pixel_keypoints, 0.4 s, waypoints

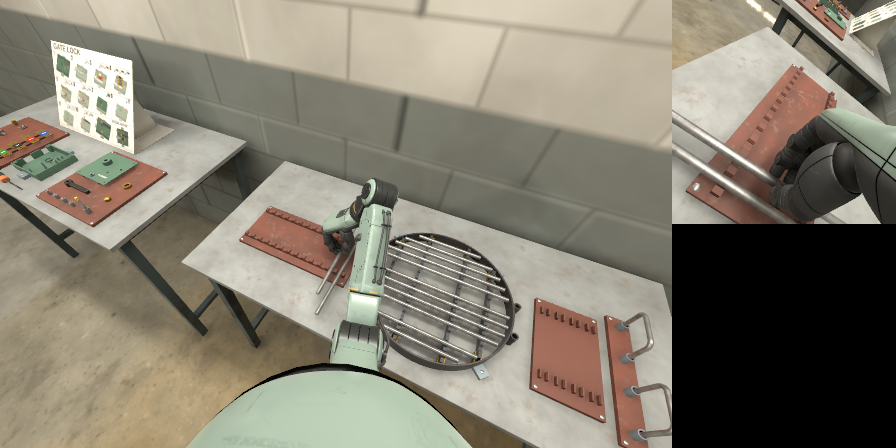R 17 76 885, 13 70 70, -88 -24 41, 6, tips 19 45 148, 31 69 150, 8 70 149, -13 49 72. Head -3 49. Camera 774, 0 -66 -75

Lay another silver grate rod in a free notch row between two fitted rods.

R515501439520545448516542446t503524490i497488495m499489495r500501497
